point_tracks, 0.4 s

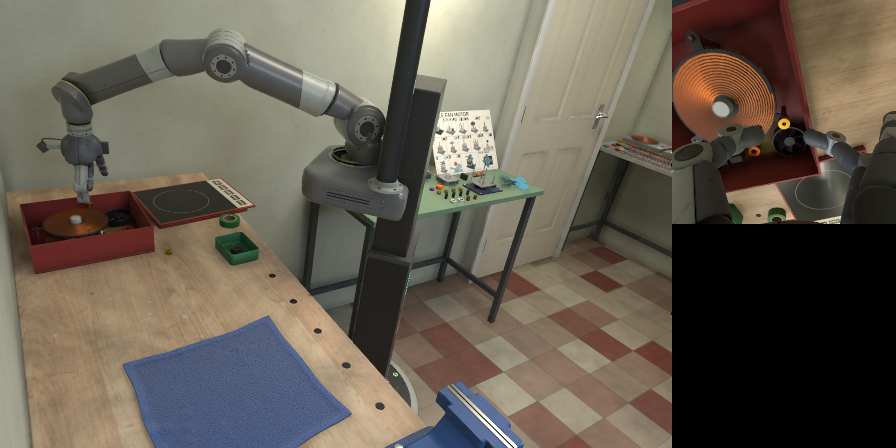R -683 -82 1371, -12 88 46, -27 -48 83, 48, tips 0 -36 159, 30 125 157, 0 35 161, -30 125 156. Base. Camera 1615, 12 -88 -46
0: (81.6, 152.0, 1.315)
1: (84.7, 198.5, 1.342)
2: (88.3, 187.9, 1.399)
3: (0.000, -0.036, 0.159)
4: (0.030, 0.125, 0.157)
5: (0.000, 0.035, 0.161)
6: (-0.030, 0.125, 0.156)
base: (0.000, 0.000, 0.000)

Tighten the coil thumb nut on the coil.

0: (81.2, 150.6, 1.314)
1: (95.0, 195.7, 1.356)
2: (77.7, 188.4, 1.382)
3: (0.000, -0.037, 0.159)
6: (-0.030, 0.125, 0.157)
